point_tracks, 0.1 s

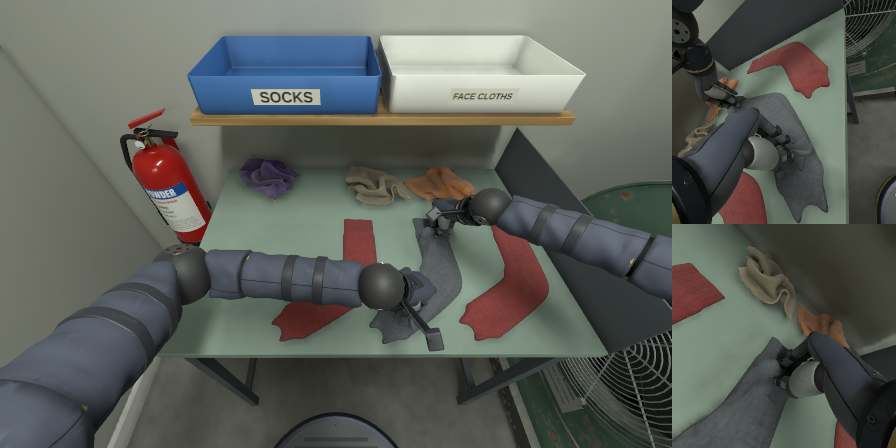R 272 18 746, 0 66 75, -14 -75 65, 0, tips 16 37 125, 22 52 126, 4 51 125, -12 47 122, -28 49 109. L 162 188 597, 0 66 75, -82 43 -38, 0, tips 16 -40 125, 23 -53 127, 5 -50 125, -12 -47 122, -27 -49 109. Base. Head 0 49. Camera 1401, 0 -66 -75
0: (448.1, 197.8, 0.655)
1: (435.9, 232.6, 0.739)
2: (433.2, 227.0, 0.752)
3: (0.016, 0.037, 0.125)
4: (0.022, 0.052, 0.126)
5: (0.004, 0.051, 0.125)
6: (-0.012, 0.047, 0.122)
7: (-0.028, 0.049, 0.109)
10: (422.3, 281.6, 0.507)
11: (406.0, 311.7, 0.593)
12: (412.5, 306.7, 0.601)
13: (0.016, -0.040, 0.125)
14: (0.023, -0.053, 0.127)
15: (0.005, -0.050, 0.125)
16: (-0.012, -0.047, 0.122)
17: (-0.027, -0.049, 0.109)
base: (0.000, 0.000, 0.000)
head: (0.000, 0.849)

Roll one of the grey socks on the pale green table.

0: (447.7, 198.7, 0.658)
1: (435.6, 233.3, 0.742)
2: (432.9, 227.7, 0.755)
3: (0.020, 0.077, 0.103)
4: (0.018, 0.028, 0.114)
5: (0.005, 0.040, 0.119)
7: (-0.027, 0.050, 0.109)
10: (421.4, 282.4, 0.510)
11: (405.3, 312.3, 0.596)
12: (411.8, 307.2, 0.603)
13: (0.020, -0.080, 0.102)
14: (0.018, -0.029, 0.115)
15: (0.004, -0.040, 0.120)
17: (-0.027, -0.050, 0.109)
head: (0.002, 0.846)
